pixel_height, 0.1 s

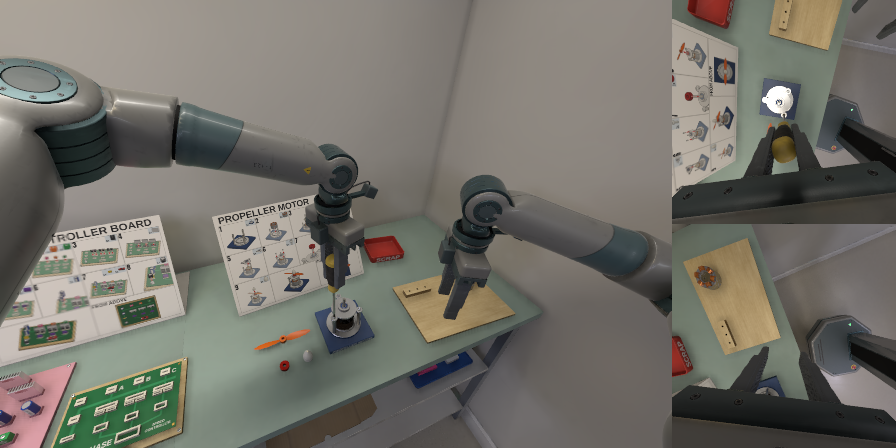R 250 479 385, 0 100 0, -15 0 -99, 56. L -5 437 419, 1 100 -1, 64 -1 -77, 29. Base. Camera 667, 0 57 82, 100 0 0

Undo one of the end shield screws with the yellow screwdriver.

R446300188 L333277228500420501490 B500500500
